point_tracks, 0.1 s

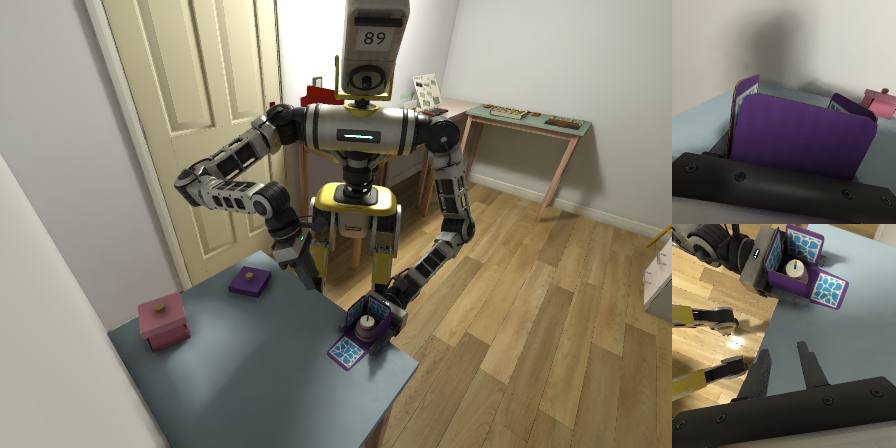R -57 125 699, 36 83 42, -14 49 -86, 35. L 49 252 673, -66 39 -64, -75 -38 54, 76. Base. Camera 590, 3 -84 -55
0: (288.4, 234.6, 0.649)
1: (312.8, 269.8, 0.723)
2: (307.8, 285.1, 0.675)
10: (386.9, 305.9, 0.749)
11: (340.7, 324.4, 0.699)
12: (374.6, 349.6, 0.647)
base: (0.000, 0.000, 0.000)

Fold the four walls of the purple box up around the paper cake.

0: (264.0, 231.0, 0.677)
1: (295.4, 265.0, 0.740)
2: (288.0, 278.6, 0.696)
10: (386.7, 306.2, 0.750)
11: (340.9, 324.8, 0.699)
12: (374.4, 349.7, 0.648)
